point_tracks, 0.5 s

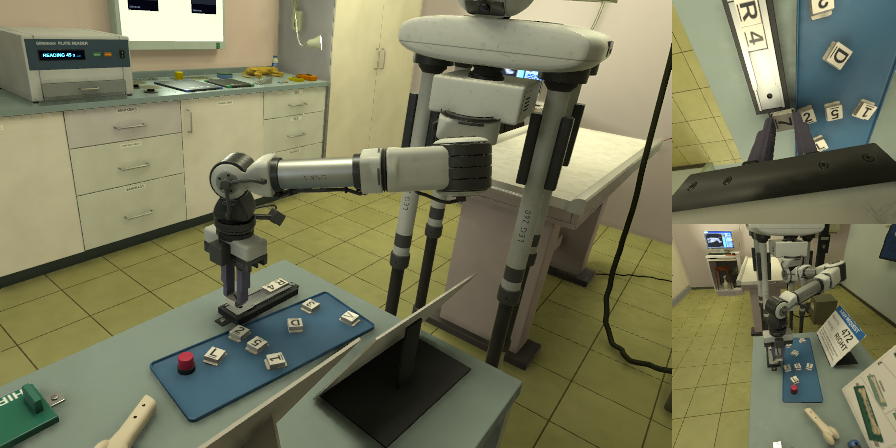R -183 125 869, -8 91 41, 80 31 -52, 25. Camera 552, 8 -91 -41
0: (234.2, 232.2, 0.819)
1: (226.4, 286.8, 0.880)
2: (243.3, 296.2, 0.857)

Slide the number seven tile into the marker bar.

0: (220.6, 244.3, 0.831)
1: (215.3, 297.7, 0.891)
2: (228.5, 306.5, 0.869)
